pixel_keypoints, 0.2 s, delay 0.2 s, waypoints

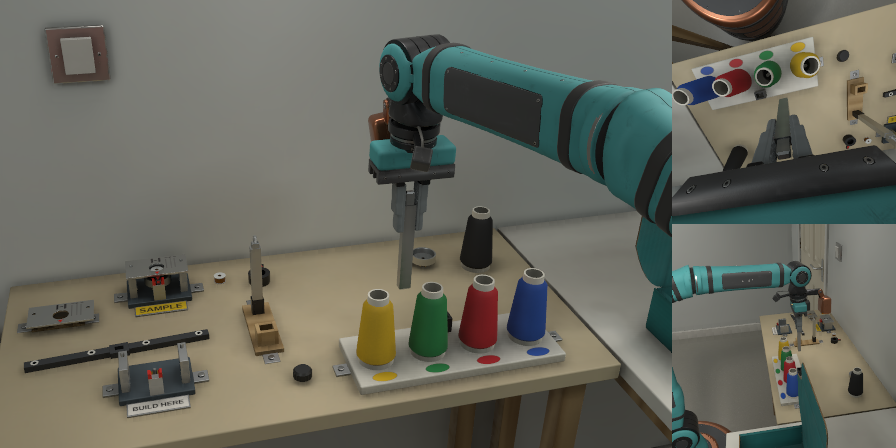R 103 -4 1138, -2 89 46, -97 10 -24, 17. Camera 734, 1 -88 -47

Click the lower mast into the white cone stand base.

R617418522616530519604532523
